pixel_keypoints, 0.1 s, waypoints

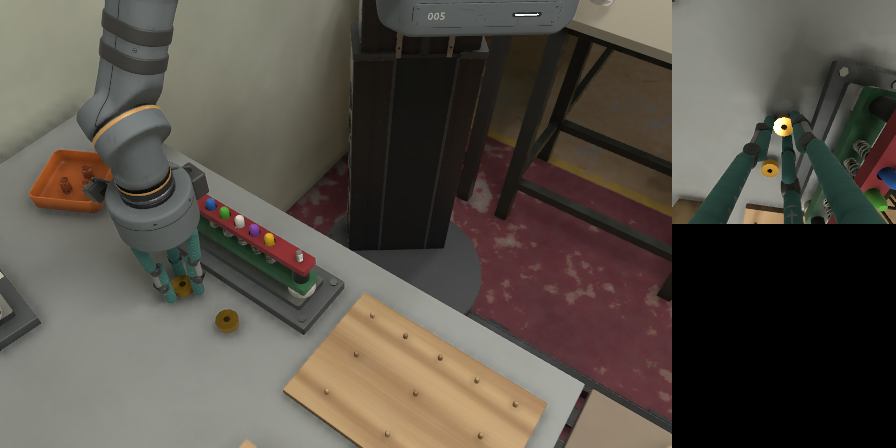R -218 84 864, 1 63 77, -33 -73 60, 30. Base. Camera 737, 0 -64 -77

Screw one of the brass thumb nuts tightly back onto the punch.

R325500491347598494342565488 B500500500
